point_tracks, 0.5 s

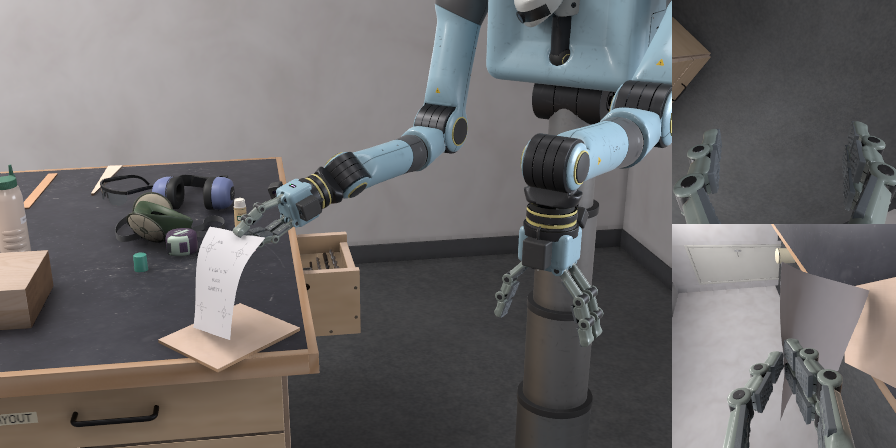R -161 20 1446, -78 47 -41, 26 84 47, 2. L 280 139 1148, 3 94 34, 78 20 -59, 104. Camera 685, -2 -94 -34
0: (296.6, 202.1, 1.496)
1: (237.8, 229.1, 1.441)
2: (241.8, 240.0, 1.451)
10: (548.6, 243.4, 1.107)
11: (587.4, 339.4, 1.111)
12: (501.9, 314.6, 1.185)

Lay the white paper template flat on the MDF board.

0: (310.3, 238.3, 1.524)
1: (256.5, 275.0, 1.477)
2: (261.3, 283.5, 1.487)
10: (548.6, 243.3, 1.107)
11: (587.4, 339.2, 1.111)
12: (501.9, 314.5, 1.185)
